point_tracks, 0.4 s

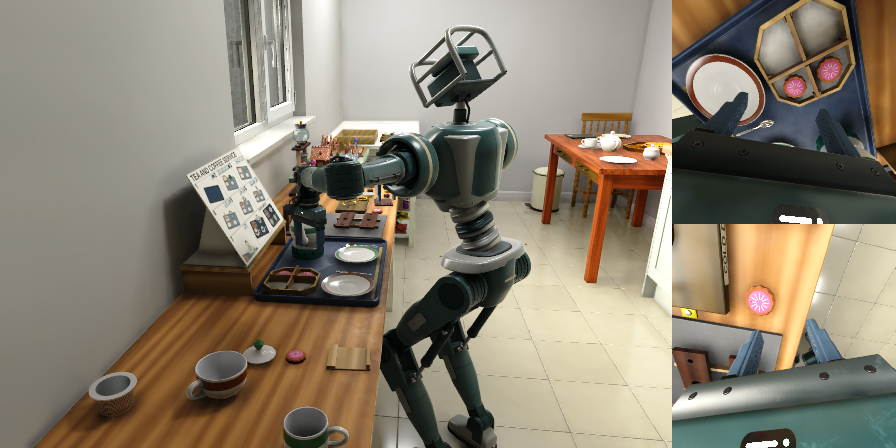R 219 -114 2152, 2 95 32, 97 -10 24, 57. L -79 62 1481, 1 94 33, -67 -23 71, 90. Base. Camera 1411, -2 -95 -33
0: (385.9, 169.5, 2.114)
1: (377.1, 197.5, 2.143)
2: (393.9, 195.9, 2.161)
10: (307.1, 205.3, 1.442)
11: (297.1, 239.1, 1.520)
12: (320.3, 248.8, 1.442)
base: (0.000, 0.000, 0.000)

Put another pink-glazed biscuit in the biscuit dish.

0: (376.9, 171.6, 2.133)
1: (368.1, 199.1, 2.164)
2: (385.2, 197.9, 2.178)
10: (307.0, 205.3, 1.442)
11: (297.1, 239.1, 1.519)
12: (320.3, 248.8, 1.442)
